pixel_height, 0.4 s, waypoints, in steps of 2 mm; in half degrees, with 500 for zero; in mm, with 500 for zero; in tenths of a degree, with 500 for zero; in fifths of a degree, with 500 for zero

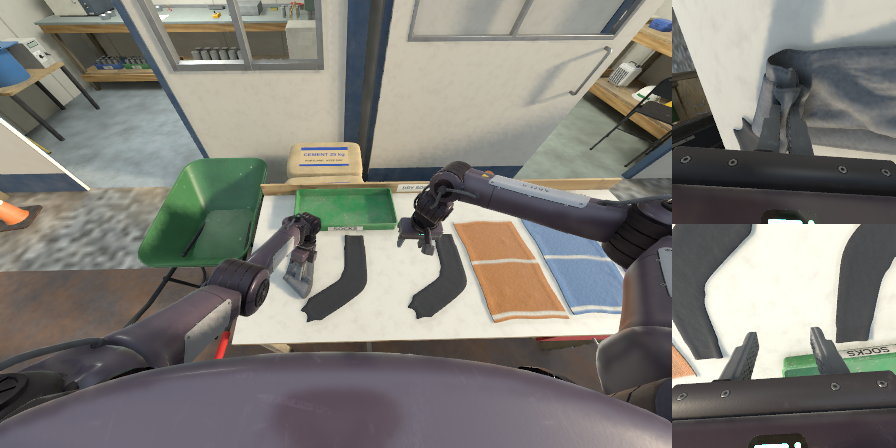R 235 619 364, 0 100 9, -100 0 3, 55. L -135 782 323, -22 82 -53, 30 58 76, 7. Base. Head 0 54. Camera 1637, 0 82 58, 100 0 0

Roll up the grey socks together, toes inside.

R409242509501500500500 L298275428500500500515 B500500500
